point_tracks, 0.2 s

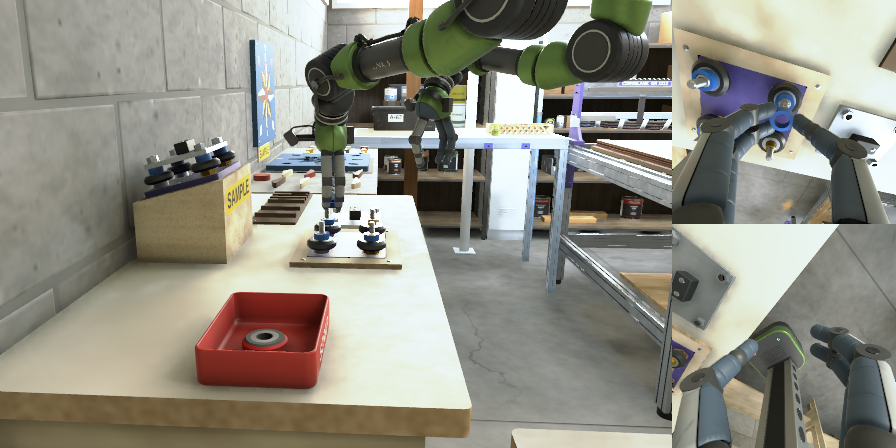R 209 -142 1261, 1 97 24, 75 -16 64, 58, tips 0 -38 145, 12 37 146, -12 37 147. L -9 -46 1067, 1 98 21, -11 -20 97, 16, tips 0 17 145, 12 -17 146, -12 -16 147. Base. Camera 291, 0 -97 -24
0: (432.7, 101.7, 1.232)
1: (419.1, 159.4, 1.236)
2: (442.0, 156.2, 1.286)
3: (0.000, -0.038, 0.145)
4: (0.012, 0.037, 0.146)
5: (-0.012, 0.037, 0.147)
10: (329.7, 132.5, 1.042)
11: (329.3, 196.6, 1.085)
12: (331.2, 199.8, 1.050)
13: (0.000, 0.017, 0.145)
14: (0.012, -0.017, 0.146)
15: (-0.012, -0.016, 0.147)
base: (0.000, 0.000, 0.000)

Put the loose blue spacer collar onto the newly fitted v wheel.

0: (432.8, 101.7, 1.232)
1: (419.2, 159.5, 1.236)
2: (442.1, 156.2, 1.286)
3: (0.000, -0.038, 0.146)
4: (0.012, 0.037, 0.147)
10: (349.5, 127.5, 1.038)
11: (349.0, 192.7, 1.073)
12: (350.5, 194.4, 1.052)
13: (0.000, 0.003, 0.139)
14: (0.012, -0.006, 0.142)
15: (-0.012, -0.004, 0.142)
